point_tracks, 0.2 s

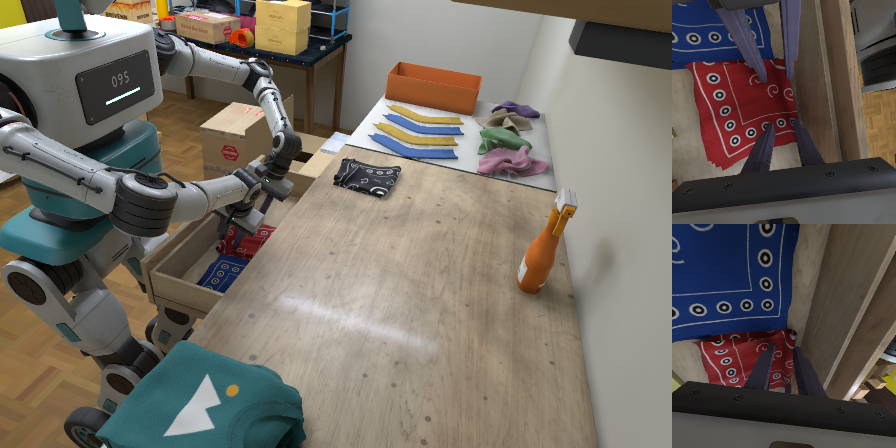R -285 42 1164, -32 49 81, -84 -54 -1, 34. L -253 -11 1243, -49 76 43, -84 -54 -1, 34. Base. Camera 1466, 9 -81 -58
0: (234.6, 216.0, 1.067)
1: (237.3, 243.8, 1.165)
2: (220.4, 233.2, 1.164)
10: (264.4, 186.0, 1.191)
11: (239.1, 214.2, 1.243)
12: (254.9, 224.3, 1.243)
base: (0.000, 0.000, 0.000)

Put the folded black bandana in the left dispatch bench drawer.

0: (236.5, 211.3, 1.056)
1: (239.0, 239.8, 1.154)
2: (222.0, 229.0, 1.154)
10: (266.0, 181.6, 1.181)
11: (240.6, 210.5, 1.233)
12: (256.7, 220.5, 1.233)
